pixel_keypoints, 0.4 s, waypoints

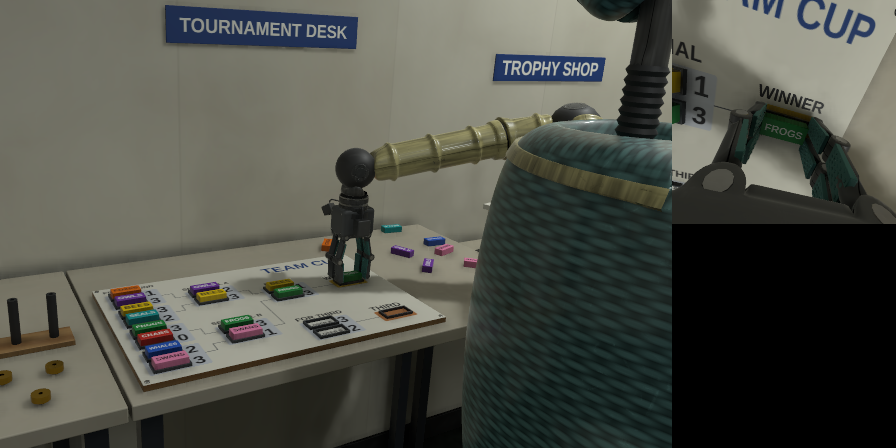R 29 103 1438, -6 95 30, 86 -10 49, 55. Base. Camera 545, 5 -95 -29

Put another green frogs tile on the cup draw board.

R515492501499573502524567499 B500500500
